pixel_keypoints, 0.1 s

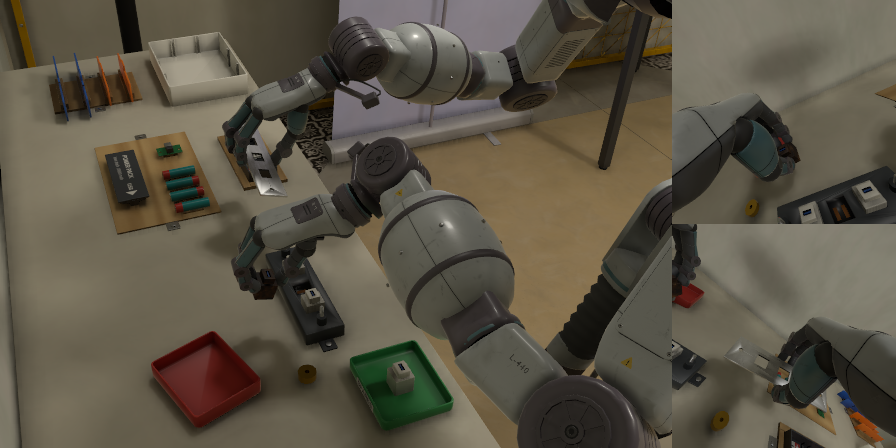R -136 -123 1344, -37 74 57, -87 -5 -50, 45, tips 22 25 153, 34 91 154, 9 91 154. L -105 77 1136, -34 72 60, 88 1 48, 25, tips 21 -32 153, 34 -77 155, 9 -78 154. Camera 858, 1 -80 -60

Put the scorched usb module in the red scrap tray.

R445310500435396498410392503t501513498i499494499m500494498 L429516468414604465394605470t501484495i498511497m500507497
